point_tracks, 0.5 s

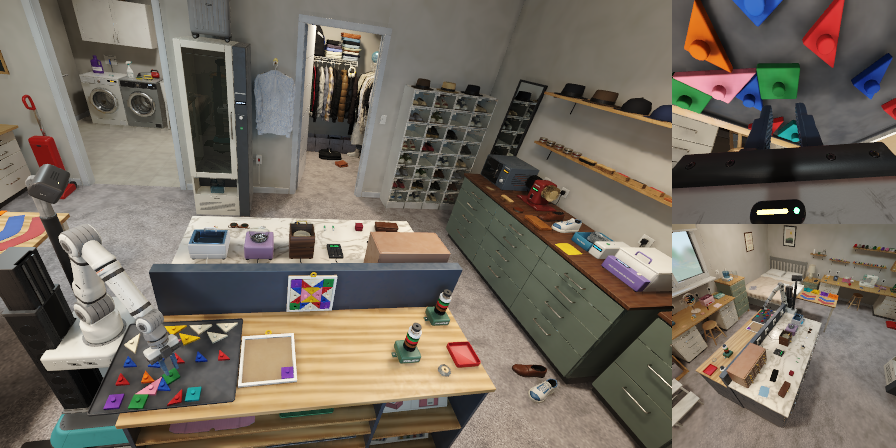R -645 567 1204, 19 93 30, 61 -35 71, 26. Base. Camera 1255, 13 -84 -53
0: (159.2, 342.8, 1.168)
1: (164.3, 371.8, 1.188)
2: (176.0, 363.8, 1.221)
base: (0.000, 0.000, 0.000)

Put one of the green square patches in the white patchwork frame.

0: (158.4, 344.8, 1.173)
1: (163.0, 373.7, 1.194)
2: (174.8, 365.7, 1.226)
